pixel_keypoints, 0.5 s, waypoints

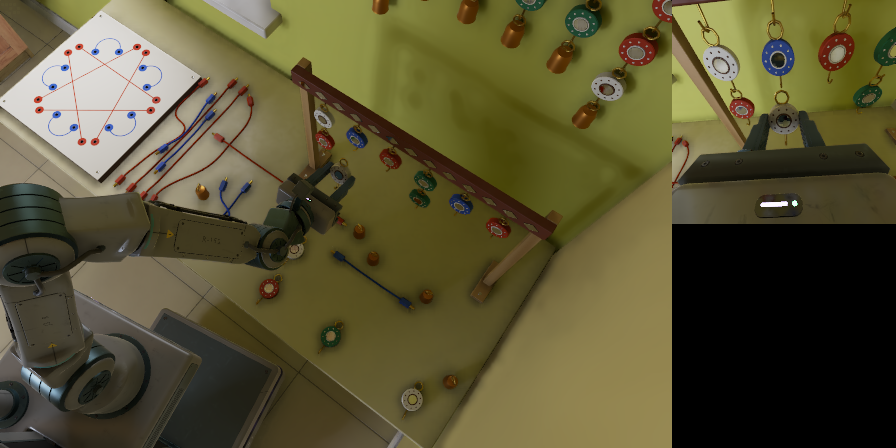R 5 -92 986, 56 -58 59, 80 55 -22, 41. Base. Camera 1131, -1 -36 -93

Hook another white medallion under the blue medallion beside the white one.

R472463498496403503519426505 B500500500
